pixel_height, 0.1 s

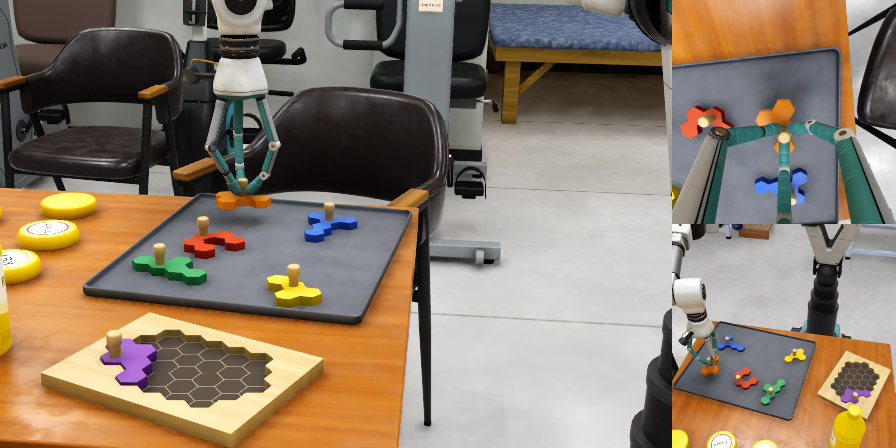R -140 419 1403, 0 100 -1, 75 0 66, 8, tips 0 -10 199, 8 5 199, -10 6 199. Camera 478, 0 32 95, 100 -1 0

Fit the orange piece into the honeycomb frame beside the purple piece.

R241177074500500500492t500508497i489493495m511494496
